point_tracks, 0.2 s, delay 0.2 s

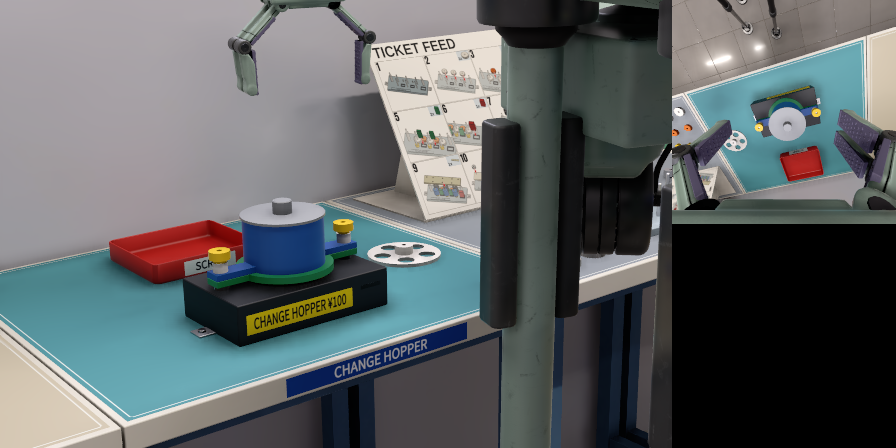R -33 -150 1211, 3 96 27, -94 12 -31, 120. Base. Camera 479, -3 -96 -28
0: (301.0, -24.1, 1.179)
1: (364.4, 82.0, 1.233)
2: (243.9, 92.3, 1.189)
base: (0.000, 0.000, 0.000)

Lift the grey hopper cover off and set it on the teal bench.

0: (300.4, -24.4, 1.177)
1: (364.0, 81.7, 1.232)
2: (243.4, 92.2, 1.188)
base: (0.027, -0.029, 0.000)
